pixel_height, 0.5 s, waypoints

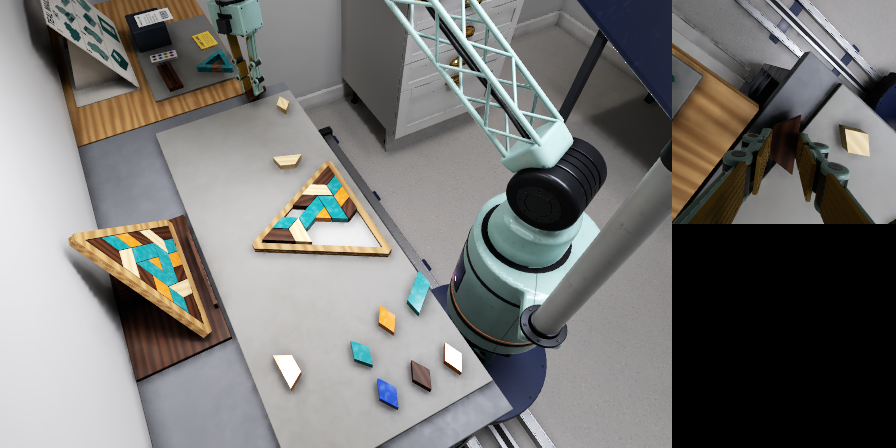R -264 874 1139, 8 97 -22, 83 -19 -52, 32. Base. Camera 926, -1 81 58, 100 1 0

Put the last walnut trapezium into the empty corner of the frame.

R263081092505448513490 B500500500
